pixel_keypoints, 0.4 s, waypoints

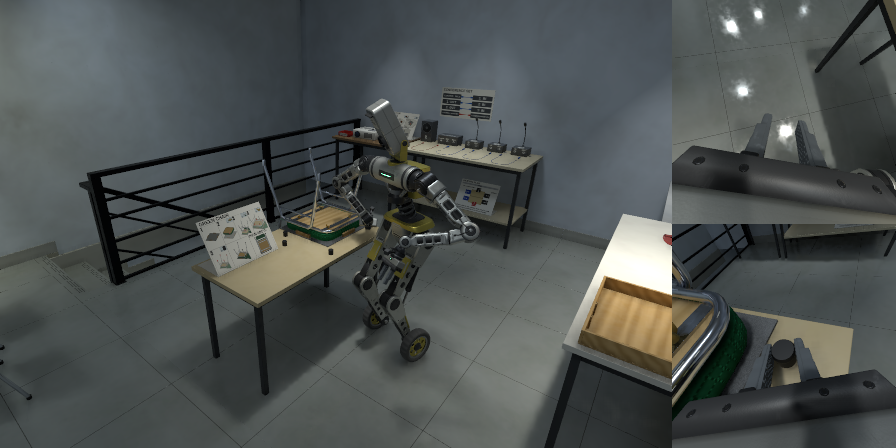R 217 9 2646, 15 19 97, 98 8 -16, 29. L 221 261 1905, -48 87 13, -44 -36 82, 34. Base. Camera 1720, 0 -92 -40

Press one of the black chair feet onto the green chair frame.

R521477490522484489525486490 L558549500 B500500500
